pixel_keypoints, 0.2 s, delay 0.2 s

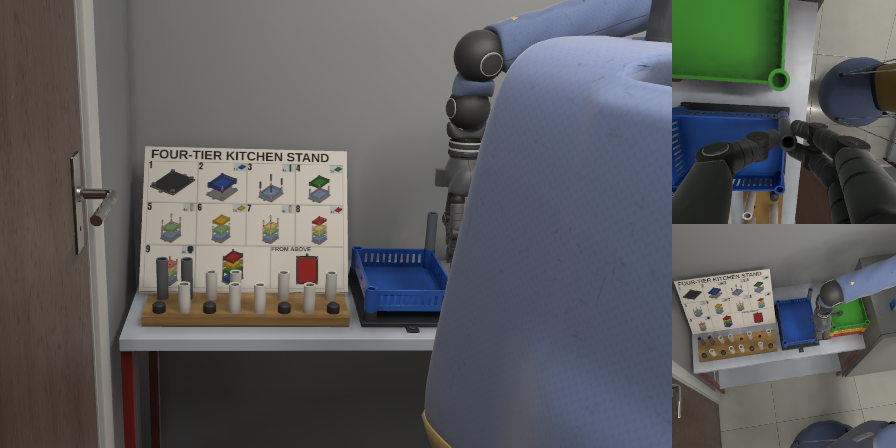R 224 49 1451, -4 97 26, 10 26 -96, 10, tips 0 -16 175, 15 17 178, -15 15 177. Camera 641, 5 -95 -31

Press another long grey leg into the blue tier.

R624445500617534502620542498t500497500i500504500m500504500
